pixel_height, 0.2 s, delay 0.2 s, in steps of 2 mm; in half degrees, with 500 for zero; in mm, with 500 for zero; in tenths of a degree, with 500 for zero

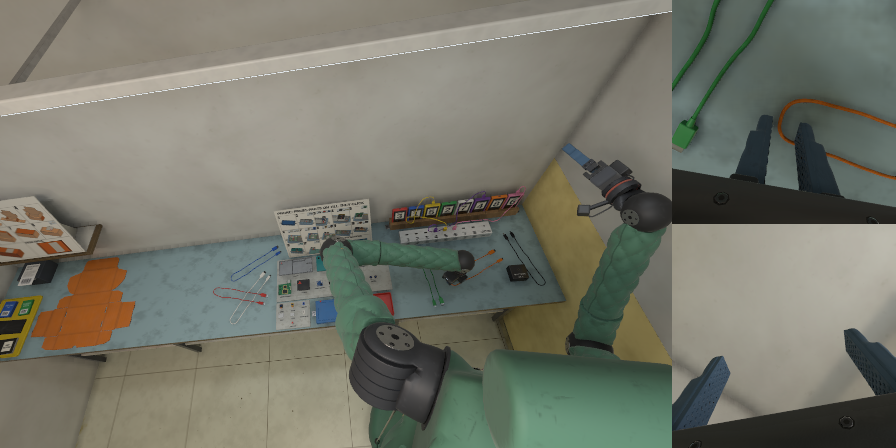R 560 696 580, -27 14 95, -74 -66 -12, 103. L 358 1390 503, 0 100 0, 83 0 56, 22. Base. Camera 1422, -10 85 51, 99 11 0

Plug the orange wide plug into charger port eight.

R557174320494508497485 L453271063500501500500 B500500500
